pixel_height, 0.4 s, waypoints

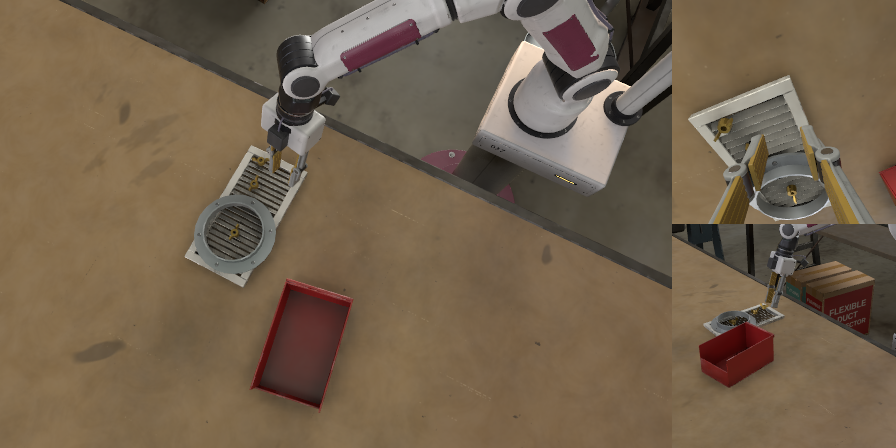R -93 907 352, -17 96 -23, 79 0 -61, 38. Camera 985, 1 97 26, 100 -1 0

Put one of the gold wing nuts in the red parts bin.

R255169069492502507500
